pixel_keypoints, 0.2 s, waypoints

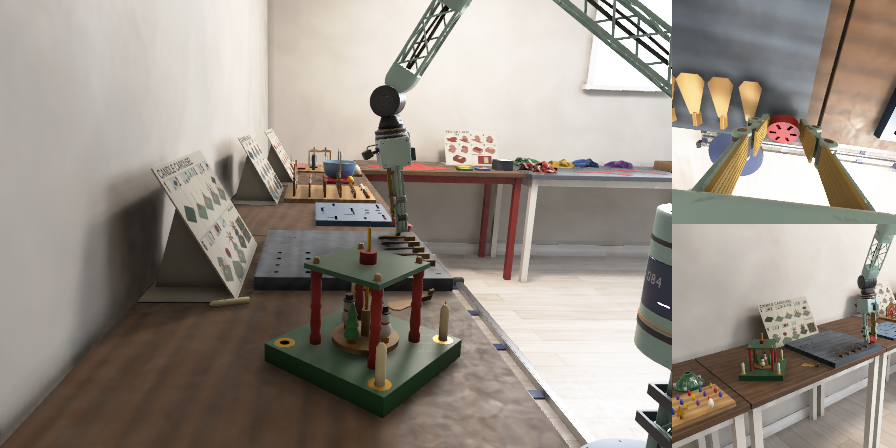R 182 -8 1429, 12 97 23, -5 -22 97, 58. Camera 381, 3 -97 -22

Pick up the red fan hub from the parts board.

R557433500563498503559490497
